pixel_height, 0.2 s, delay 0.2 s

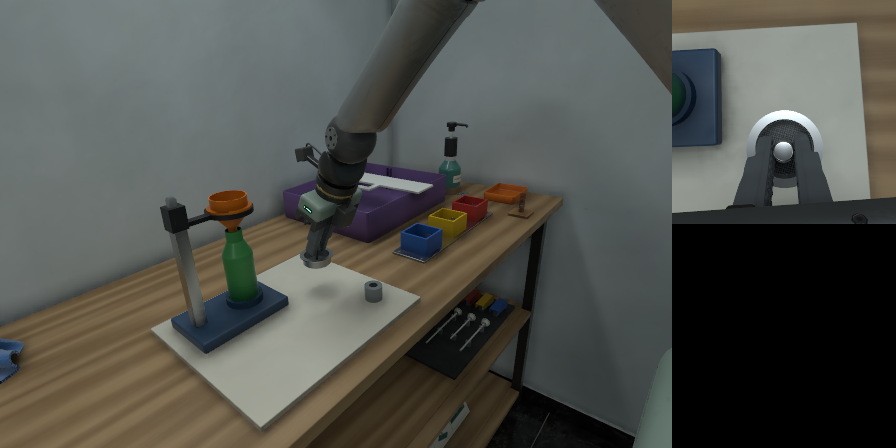R -55 316 665, -32 91 27, 65 0 76, 15. Base. Camera 418, -2 38 92, 100 6 0

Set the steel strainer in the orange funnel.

R302195200499492501495 B500500500
